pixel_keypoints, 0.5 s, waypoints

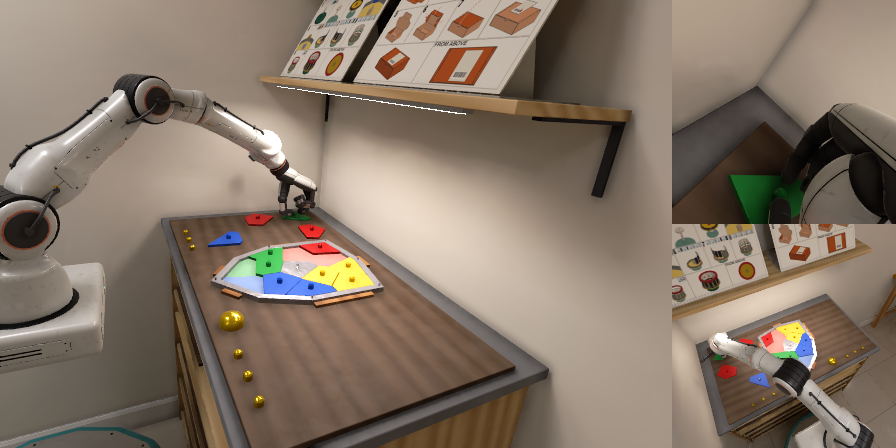R -143 -31 1432, -5 93 35, 78 -18 60, 8, tips 25 45 155, 25 88 157, 9 62 105, -14 57 94, -31 56 84. Base. Camera 482, 9 -94 -33

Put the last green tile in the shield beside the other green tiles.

R460440501457490504462488499t500499500i501491500m500500500r500501499l501500499 B500500500
